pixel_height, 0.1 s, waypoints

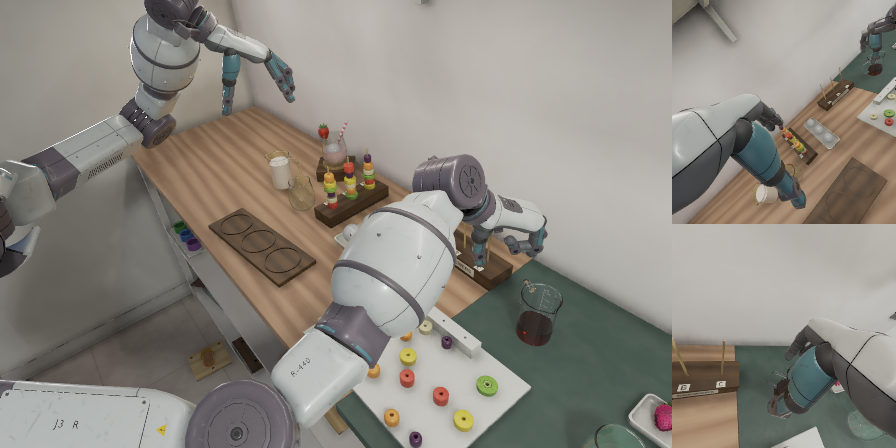R 262 581 632, 8 99 14, 100 -8 4, 51, tips 21 8 153, 22 103 153, 9 54 93. L -214 358 956, 0 100 0, -95 0 -32, 119, tips 21 14 152, 30 -130 154, 6 -130 154. Base. Camera 756, -7 60 80, 99 11 0

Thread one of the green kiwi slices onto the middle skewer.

R512271176504514501487t501510491i502490484m500500500 L257100399500500500500 B500500500
